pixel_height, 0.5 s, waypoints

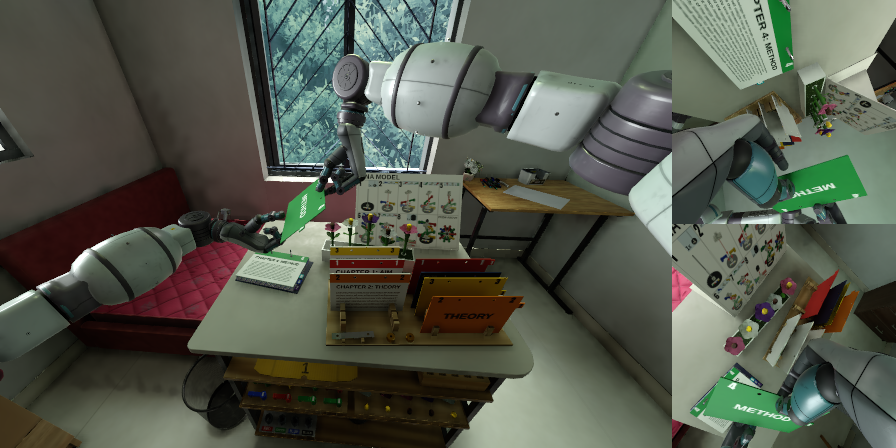R -31 235 550, -72 69 -7, 69 70 -19, 0, tips 21 50 152, 25 66 155, 8 56 79. L -150 335 545, 84 -55 1, -54 -82 19, 7, tips 21 -39 154, 24 -78 155, 8 -54 93. Base. Head 0 32. Camera 572, 0 53 85, 100 0 0

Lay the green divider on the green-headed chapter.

R323188337t502512496i502486495m500500500 L285219244500500500493t500491500i500508500m500500500 B500500500 E500501
